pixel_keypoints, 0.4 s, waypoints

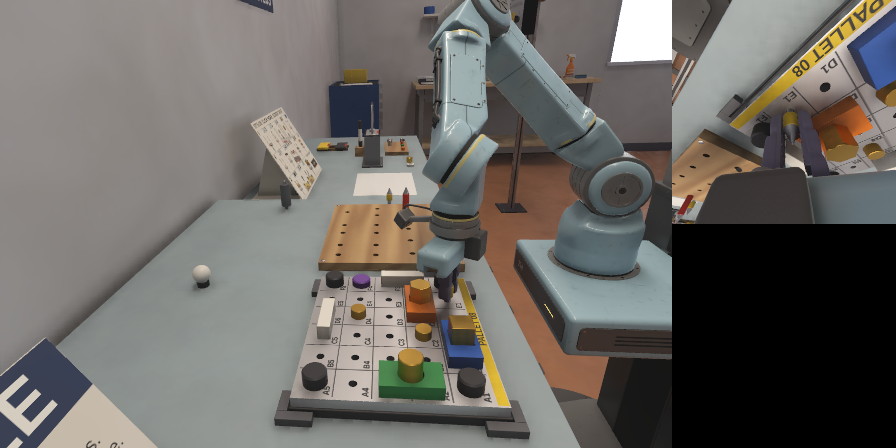R 172 93 613, 4 92 38, -59 33 -74, 14. Base. Camera 359, -5 -92 -38

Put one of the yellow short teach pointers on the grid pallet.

R618489504614594497609603514 B500500500
